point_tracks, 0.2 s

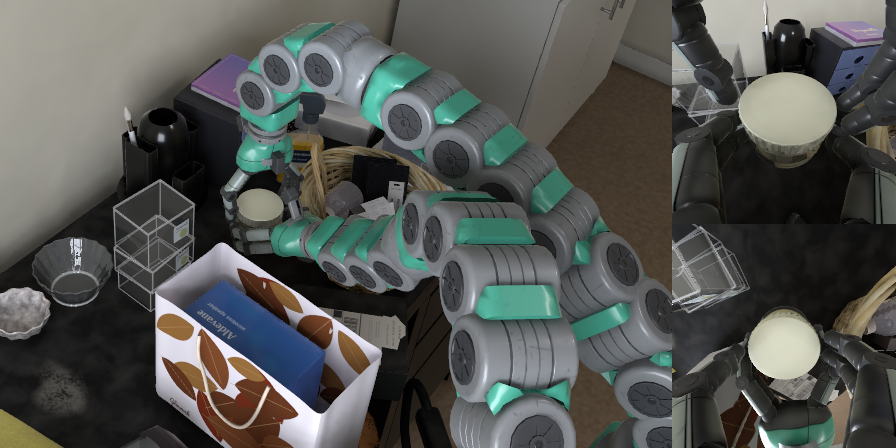R -124 -33 1514, -13 72 68, 82 -31 48, 87, tips 0 -53 145, 12 52 147, -12 52 147. L -128 -1 1538, -63 -16 76, 75 -38 54, 70, tips 0 46 145, 12 -41 147, -12 -41 147. Camera 1244, 13 -72 -69
0: (264.5, 145.9, 1.432)
1: (230.2, 212.9, 1.488)
2: (286.6, 193.1, 1.540)
3: (0.000, -0.053, 0.145)
4: (0.012, 0.052, 0.147)
5: (-0.012, 0.052, 0.147)
10: (302.0, 235.3, 1.448)
11: (279.4, 212.5, 1.563)
12: (236.3, 233.2, 1.514)
13: (0.000, 0.046, 0.145)
14: (0.012, -0.041, 0.147)
15: (-0.012, -0.041, 0.147)

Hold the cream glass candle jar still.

0: (264.6, 145.7, 1.432)
1: (231.4, 212.2, 1.489)
2: (285.5, 193.4, 1.538)
3: (0.000, -0.046, 0.146)
4: (0.012, 0.049, 0.146)
5: (-0.012, 0.049, 0.146)
10: (302.1, 235.2, 1.447)
11: (276.0, 214.0, 1.559)
12: (240.0, 231.3, 1.517)
13: (0.000, 0.012, 0.138)
14: (0.012, -0.010, 0.139)
15: (-0.012, -0.010, 0.140)
